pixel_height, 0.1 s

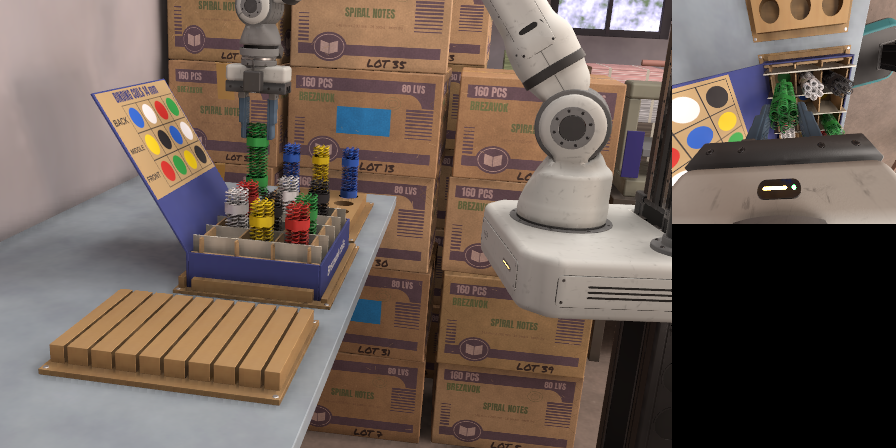R -135 223 1351, 0 100 0, 98 0 -18, 38. Base. Camera 447, 1 28 96, 100 -4 0

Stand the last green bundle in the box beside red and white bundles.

R257147194500500500496 B500500500
